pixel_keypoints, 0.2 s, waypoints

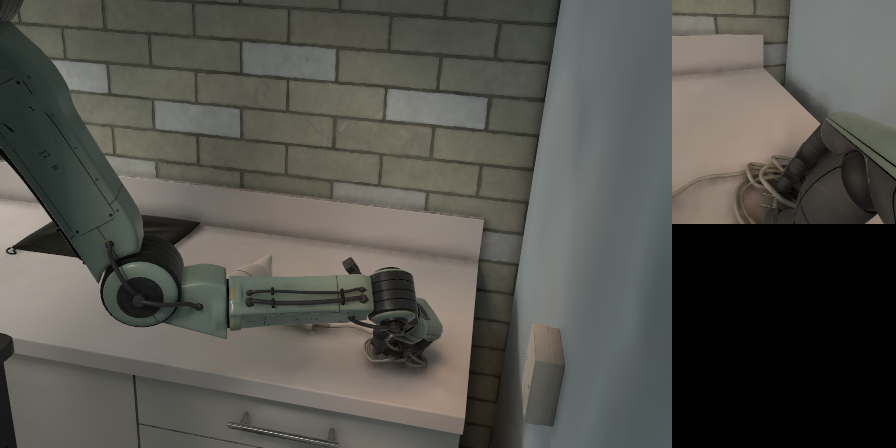R 93 214 1207, -34 63 70, 82 -18 55, 7, tips 19 39 148, 22 75 150, 8 54 76, -14 51 68. Camera 671, 4 -93 -37

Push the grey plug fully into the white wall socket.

R574615494546671500555668495t502517494i503483495m500500501r500500500
